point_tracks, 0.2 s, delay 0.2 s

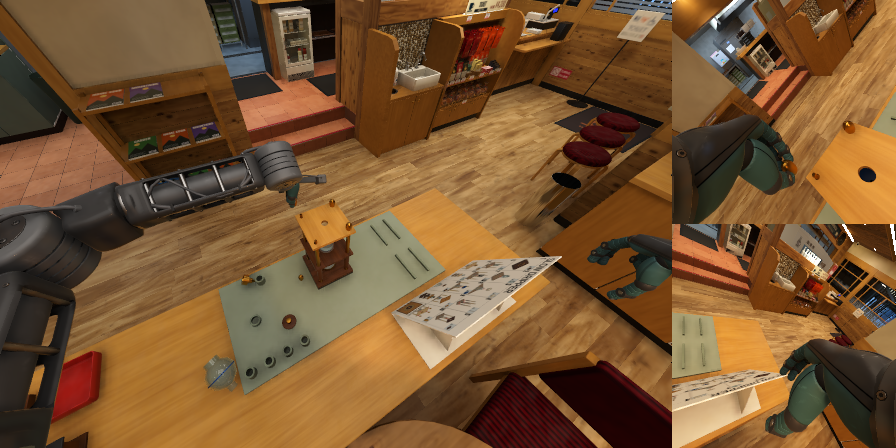R 529 100 436, 0 62 78, 32 -74 59, 62, tips 15 8 125, 23 85 126, 6 85 126, -10 41 66. L -126 -67 637, -9 63 77, 16 78 -61, 7, tips 15 -34 124, 24 -60 126, 6 -53 125, -10 -43 55. Head 13 52. Camera 815, 0 -62 -78
0: (681.3, 239.2, 0.342)
1: (615.6, 293.7, 0.412)
2: (598.9, 256.8, 0.460)
3: (0.015, 0.008, 0.125)
4: (0.023, 0.085, 0.126)
5: (0.006, 0.085, 0.126)
6: (-0.010, 0.041, 0.066)
10: (287.7, 164.4, 0.544)
11: (291.0, 202.8, 0.629)
12: (290.7, 196.0, 0.646)
13: (0.015, -0.034, 0.124)
14: (0.024, -0.060, 0.126)
15: (0.006, -0.053, 0.125)
16: (-0.010, -0.043, 0.055)
head: (0.219, 0.901)

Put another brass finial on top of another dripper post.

0: (681.5, 239.1, 0.342)
1: (615.7, 293.6, 0.412)
2: (599.0, 256.7, 0.460)
3: (0.015, 0.009, 0.125)
10: (297.1, 173.7, 0.565)
11: (298.9, 208.9, 0.651)
12: (298.1, 204.0, 0.663)
13: (0.017, -0.042, 0.122)
14: (0.022, -0.052, 0.123)
15: (0.006, -0.053, 0.124)
16: (-0.010, -0.042, 0.056)
head: (0.216, 0.903)
